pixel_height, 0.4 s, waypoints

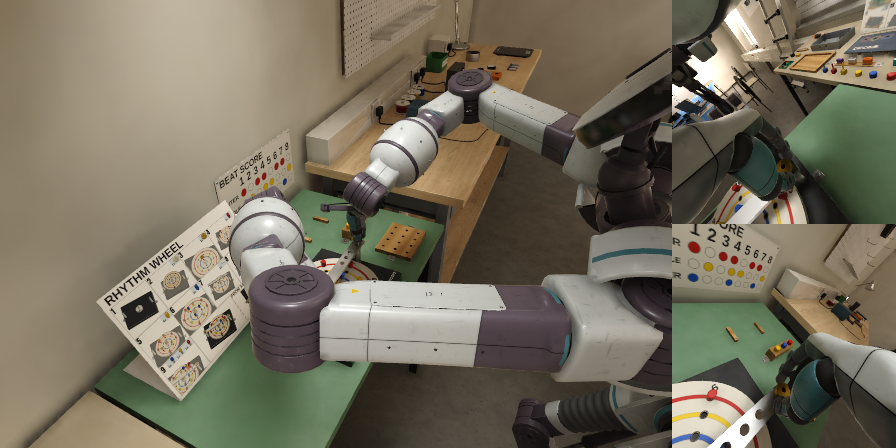R 35 786 996, 1 100 1, 4 -1 100, 18, tips 21 39 153, 34 79 154, 8 77 154. L -108 787 736, 0 100 1, -72 -1 70, 19, tips 23 -39 153, 35 -78 155, 9 -80 154. Base. Camera 923, -2 60 80, 100 4 0

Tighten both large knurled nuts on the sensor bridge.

R357236137500500500505t500496500i500504500m500505500 L303304136500500500505t499504500i500496500m500496500 B500500500
